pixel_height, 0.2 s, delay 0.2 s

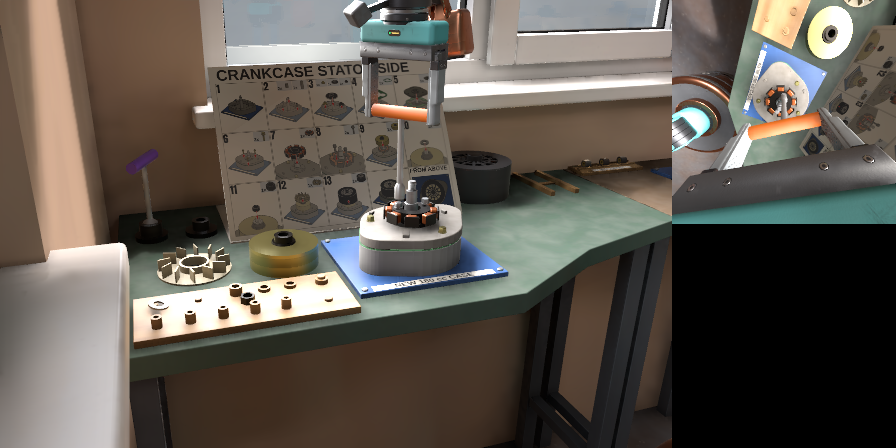R 90 167 859, 0 100 0, -80 0 60, 89. Base. Camera 396, 0 36 93, 100 1 0

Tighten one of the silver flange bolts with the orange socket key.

R401111229500387501490 B500500500
